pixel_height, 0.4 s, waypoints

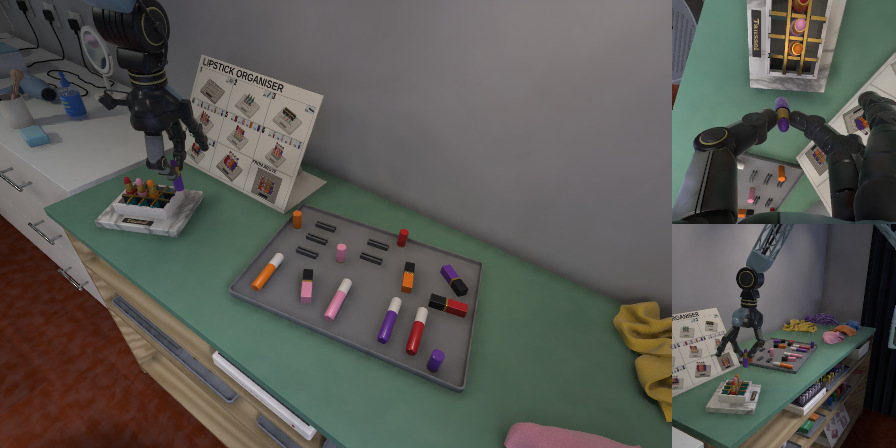R -315 428 664, 0 100 6, 7 -6 100, 11, tips 0 -20 175, 30 95 176, 0 15 178, -30 96 176. Camera 581, 5 65 76, 100 -8 0

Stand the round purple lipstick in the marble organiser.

R155161146500501500489t500508497i500500500m500486495r500500500
